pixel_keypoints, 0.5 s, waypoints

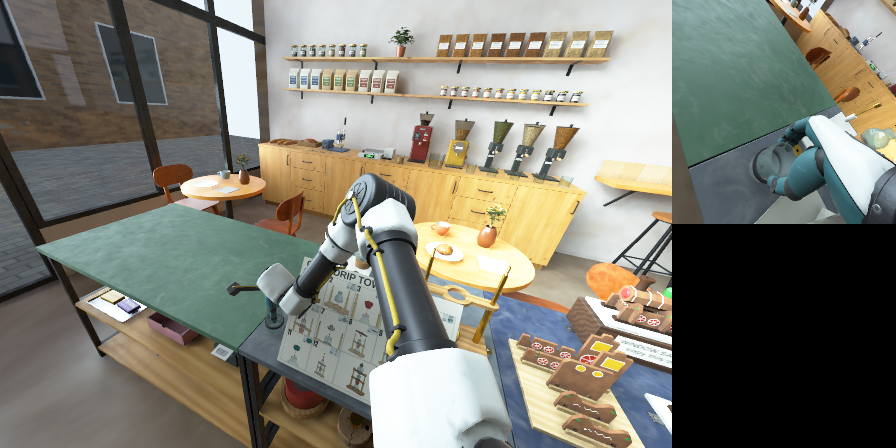R -190 268 745, -7 90 43, -20 -44 88, 45, tips 15 15 124, 24 75 125, 7 74 125, -9 40 60, -21 40 54. Base. Head -57 23. Camera 1416, 7 -90 -43

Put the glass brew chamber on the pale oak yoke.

R436534503439592512438576494t501519497i499490498m500491498r499502497l500501497 E500500
